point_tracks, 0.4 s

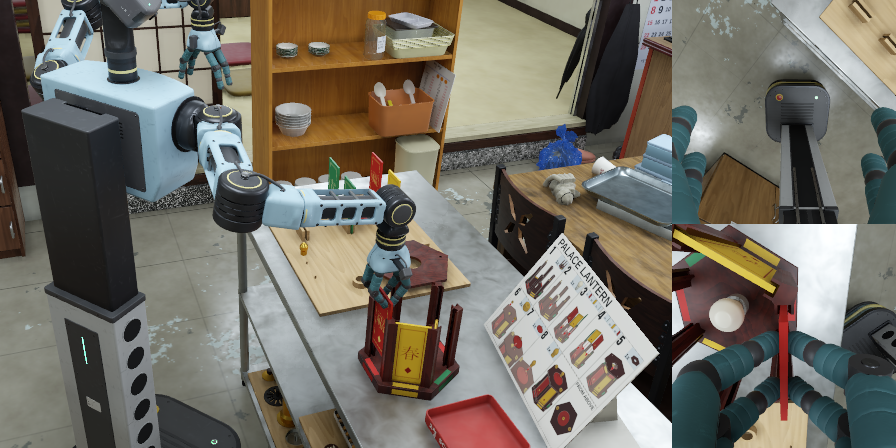R 102 153 1521, -5 85 52, -93 15 -33, 0, tips 19 -8 130, 19 8 130, -19 7 131, -19 -8 131. L -354 -396 1954, -5 86 51, 87 29 -40, 112, tips 19 66 131, 19 -66 131, -19 -66 131, -19 66 131. Base. Camera 1126, 5 -86 -52
0: (388.6, 248.2, 1.459)
1: (388.0, 295.0, 1.525)
2: (379.3, 296.7, 1.518)
3: (0.019, -0.008, 0.130)
4: (0.019, 0.008, 0.130)
5: (-0.019, 0.007, 0.131)
6: (-0.019, -0.008, 0.131)
10: (202.0, 32.3, 1.892)
11: (223.8, 81.5, 1.928)
12: (184.8, 71.4, 1.980)
13: (0.019, 0.066, 0.131)
14: (0.019, -0.066, 0.131)
15: (-0.019, -0.066, 0.131)
16: (-0.019, 0.066, 0.131)
base: (0.000, 0.000, 0.000)

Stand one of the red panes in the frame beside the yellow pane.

0: (386.1, 264.8, 1.481)
1: (385.9, 310.3, 1.546)
2: (377.4, 312.1, 1.540)
3: (0.019, 0.006, 0.123)
4: (0.019, -0.014, 0.118)
5: (-0.019, -0.015, 0.117)
6: (-0.019, 0.014, 0.118)
10: (201.9, 32.4, 1.893)
11: (223.7, 81.6, 1.928)
12: (184.7, 71.5, 1.981)
